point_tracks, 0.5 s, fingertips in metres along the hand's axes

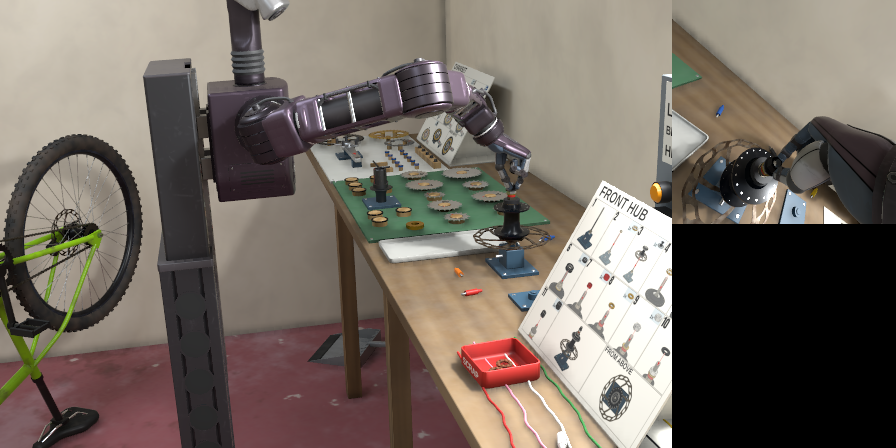R 364 -81 1785, 7 95 30, 99 -9 8, 0, tips 9 31 103, 14 48 105, 5 38 53, -8 36 47, -18 35 43. Base. Camera 673, -6 -95 -30
0: (511.7, 126.2, 1.750)
1: (507.3, 184.1, 1.785)
2: (516.8, 183.2, 1.786)
3 thumb: (0.009, 0.031, 0.103)
4 index: (0.014, 0.048, 0.105)
5 middle: (0.005, 0.038, 0.053)
6 ring: (-0.008, 0.036, 0.047)
7 little: (-0.018, 0.035, 0.043)
base: (0.000, 0.000, 0.000)

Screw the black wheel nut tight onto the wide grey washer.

0: (510.6, 125.7, 1.748)
1: (505.9, 183.6, 1.784)
2: (515.5, 182.8, 1.785)
3 thumb: (0.017, 0.060, 0.089)
4 index: (0.019, 0.020, 0.089)
base: (0.000, 0.000, -0.001)
